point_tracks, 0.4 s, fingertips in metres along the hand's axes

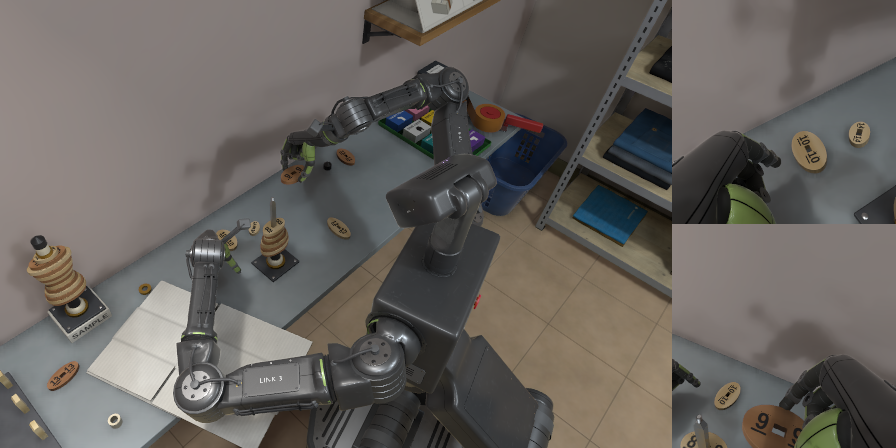R -103 -127 1240, -30 81 50, -72 -53 44, 26, tips 15 19 124, 15 74 125, 6 45 63, -10 43 56, -22 41 51. L -284 81 1314, 23 45 86, 63 60 -48, 65, tips 15 8 124, 15 -101 125, 6 -44 74, -10 -40 66, -22 -39 60. Base. Camera 1123, 6 -67 -74
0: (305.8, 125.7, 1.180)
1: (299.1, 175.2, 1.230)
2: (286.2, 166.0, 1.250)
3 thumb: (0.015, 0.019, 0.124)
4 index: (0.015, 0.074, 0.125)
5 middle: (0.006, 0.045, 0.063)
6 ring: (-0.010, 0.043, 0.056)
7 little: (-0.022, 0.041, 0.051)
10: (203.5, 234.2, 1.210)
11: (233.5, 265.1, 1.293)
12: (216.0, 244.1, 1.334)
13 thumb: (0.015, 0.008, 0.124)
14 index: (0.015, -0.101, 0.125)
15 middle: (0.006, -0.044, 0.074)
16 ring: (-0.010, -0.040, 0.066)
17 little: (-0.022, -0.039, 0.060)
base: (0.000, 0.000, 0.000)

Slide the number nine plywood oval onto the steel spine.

0: (286.2, 139.5, 1.136)
1: (277.6, 188.7, 1.189)
2: (268.7, 182.2, 1.202)
3 thumb: (0.016, 0.030, 0.122)
4 index: (0.016, 0.062, 0.123)
7 little: (-0.021, 0.041, 0.052)
10: (203.3, 234.3, 1.210)
11: (233.3, 265.1, 1.293)
12: (215.9, 244.2, 1.334)
13 thumb: (0.014, 0.008, 0.124)
14 index: (0.015, -0.101, 0.126)
17 little: (-0.021, -0.039, 0.060)
